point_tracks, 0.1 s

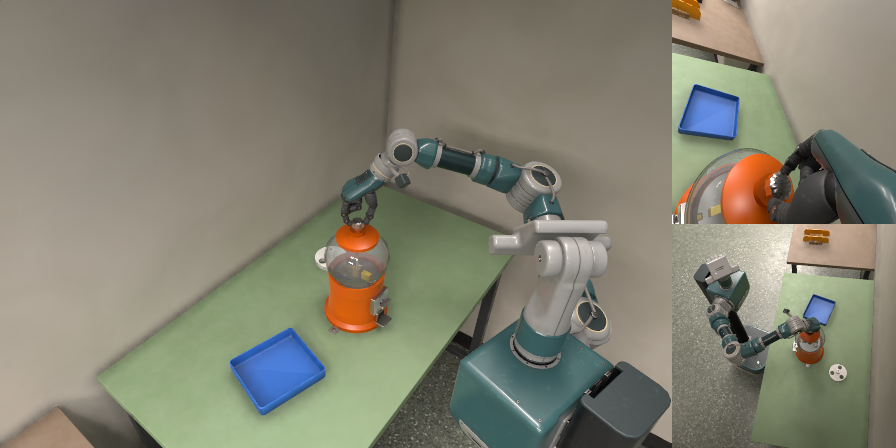R 56 -8 1208, 2 78 62, -99 8 -7, 15, tips 14 27 124, 15 68 125, 7 45 63, -10 43 56, -22 42 51. Base. Camera 1910, -1 -79 -61
0: (357.3, 180.1, 1.133)
1: (363.8, 219.4, 1.209)
2: (350.1, 220.5, 1.206)
3: (0.014, 0.027, 0.124)
4: (0.015, 0.068, 0.125)
5: (0.007, 0.045, 0.063)
6: (-0.010, 0.043, 0.056)
7: (-0.022, 0.042, 0.051)
base: (0.000, 0.000, 0.000)

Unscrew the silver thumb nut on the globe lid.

0: (356.9, 180.3, 1.132)
1: (359.9, 218.8, 1.210)
2: (353.5, 221.7, 1.201)
3: (0.017, 0.045, 0.119)
4: (0.018, 0.050, 0.120)
6: (-0.011, 0.042, 0.056)
7: (-0.021, 0.042, 0.051)
